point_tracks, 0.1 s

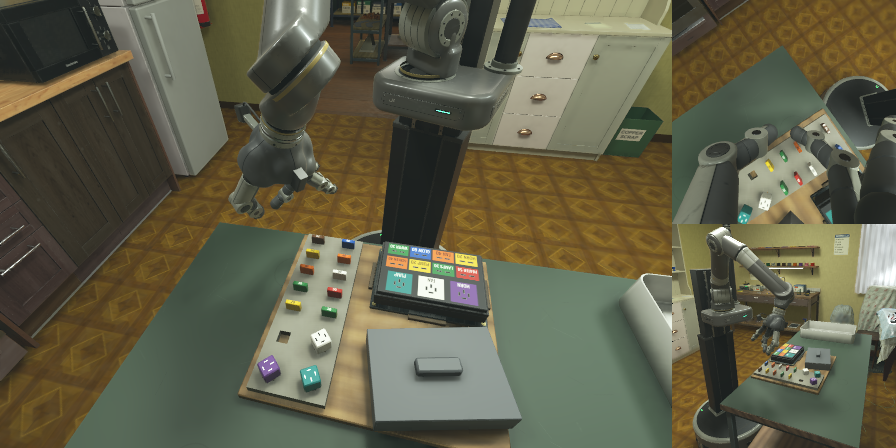R -123 -36 600, -27 51 82, 76 -41 51, 16, tips 0 -21 176, 30 124 158, 0 19 179, -30 124 158. Base. Camera 580, -1 -74 -68
0: (275.2, 159.1, 0.501)
1: (258.1, 207.2, 0.590)
2: (275.4, 199.5, 0.609)
3: (0.000, -0.021, 0.176)
4: (0.030, 0.124, 0.158)
5: (0.000, 0.019, 0.179)
6: (-0.030, 0.124, 0.158)
base: (0.000, 0.000, 0.000)

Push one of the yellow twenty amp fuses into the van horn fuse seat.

0: (287.0, 182.6, 0.495)
1: (265.1, 228.1, 0.581)
2: (280.5, 217.9, 0.602)
5: (0.000, 0.019, 0.178)
